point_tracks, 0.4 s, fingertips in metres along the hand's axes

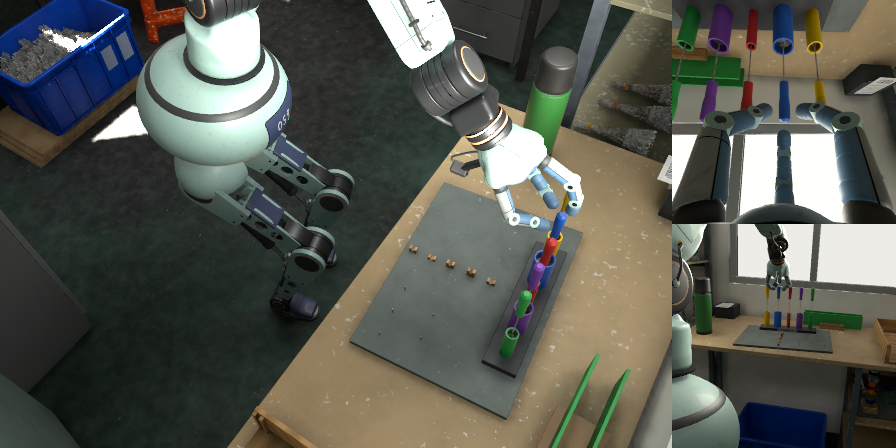R 309 -20 854, 66 66 36, 70 -72 2, 32, tips 0 -24 146, 21 12 146, -21 12 146. Base. Camera 905, -8 -59 -80
0: (505.4, 150.1, 0.810)
1: (540.0, 222.3, 0.853)
2: (565.4, 196.0, 0.854)
3 thumb: (0.000, -0.024, 0.146)
4 index: (0.021, 0.012, 0.146)
5 middle: (-0.021, 0.012, 0.146)
base: (0.000, 0.000, 0.000)

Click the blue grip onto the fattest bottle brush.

0: (465.2, 123.4, 0.806)
1: (501.9, 197.3, 0.850)
2: (527.5, 170.8, 0.851)
3 thumb: (0.000, -0.025, 0.146)
4 index: (0.021, 0.013, 0.147)
